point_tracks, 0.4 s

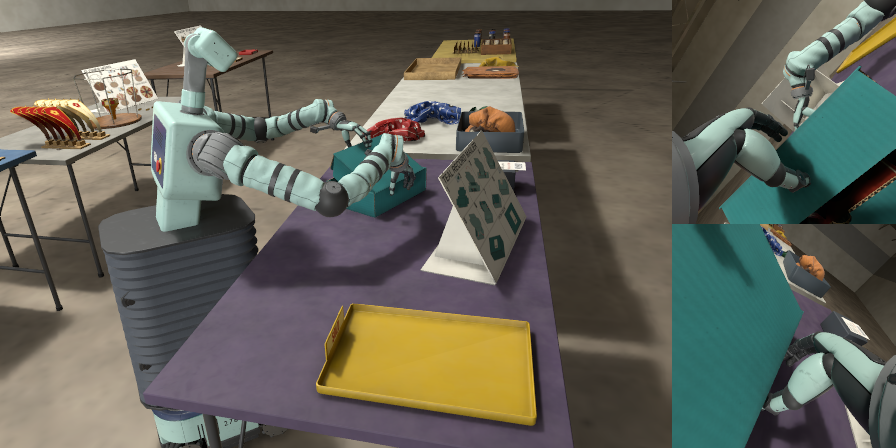R 201 -112 1694, -9 82 57, 72 -34 61, 57, tips 12 5 105, 18 74 106, 3 74 105. L 80 -251 1774, 43 90 6, -60 24 76, 58, tips 13 -4 104, 17 -74 105, 4 -74 105. Base. Camera 698, -6 -90 -43
0: (404.8, 153.9, 1.626)
1: (390.5, 191.4, 1.671)
2: (406.1, 184.1, 1.717)
3: (0.012, 0.005, 0.105)
4: (0.018, 0.074, 0.106)
5: (0.003, 0.074, 0.105)
10: (343.7, 114.4, 1.768)
11: (351.9, 151.4, 1.804)
12: (366.9, 143.2, 1.745)
13: (0.013, -0.004, 0.104)
14: (0.017, -0.074, 0.105)
15: (0.004, -0.074, 0.105)
base: (0.000, 0.000, 0.000)

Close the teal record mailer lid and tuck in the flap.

0: (404.7, 154.0, 1.627)
1: (390.3, 191.5, 1.671)
2: (406.1, 184.2, 1.719)
3: (0.014, 0.004, 0.104)
4: (0.019, 0.074, 0.105)
10: (350.5, 115.0, 1.750)
11: (357.6, 151.9, 1.787)
12: (370.1, 147.0, 1.740)
13: (0.013, -0.011, 0.104)
